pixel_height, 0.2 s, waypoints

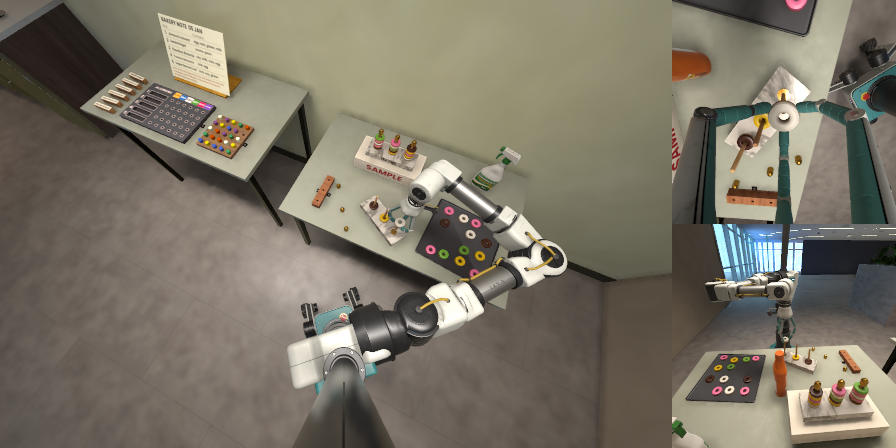R 268 879 353, 0 100 0, -75 0 -66, 39, tips 0 -27 199, 22 12 199, -23 13 199. Base. Camera 1038, 0 93 37, 100 0 0

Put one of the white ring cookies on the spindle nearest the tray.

R399222149500500500485t500506499i490495498m510495497 B500500500
